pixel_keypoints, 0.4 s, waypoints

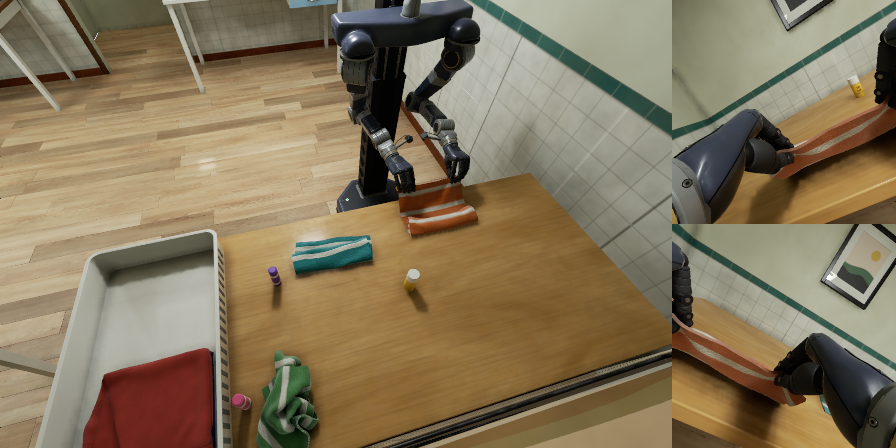R 286 -136 1144, 34 90 27, 19 21 -96, 0, tips 15 40 126, 22 53 127, 3 52 126, -12 47 121, -27 49 110. L 455 -174 1169, 1 98 21, -20 -21 96, 0, tips 14 -38 126, 22 -53 126, 4 -51 125, -12 -47 121, -28 -49 109. Base. Camera 1733, -1 -59 -80

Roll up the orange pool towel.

R571404455577448470579450470t504535482i496479491m502490495r500500500l500501500 L626387456619434470622436471t505464482i497521491m501507496r500500500l500499500 B500500500
